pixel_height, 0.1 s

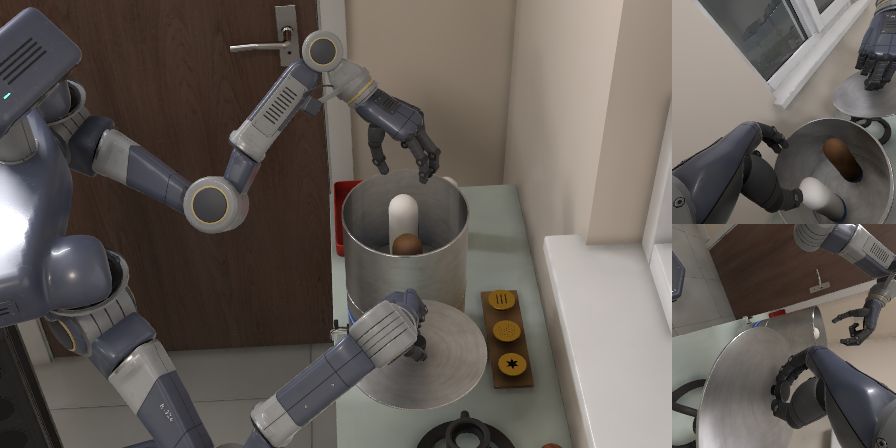R 53 1267 1055, 47 87 17, -34 0 94, 24, tips 14 27 124, 23 64 125, 6 66 125, -10 43 56, -22 41 51. L 53 1181 1353, 17 98 -12, -86 21 47, 62, tips 15 -8 124, 24 -85 126, 6 -86 125, -10 -40 66, -22 -39 59. Base. Camera 1569, -4 69 72, 100 5 0

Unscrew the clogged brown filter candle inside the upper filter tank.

R413343303500500500485t499515496i499495499m500491496r500500500l500500500 L405197371508500511501t500501500i500500500r500500500l500500500 B500500500
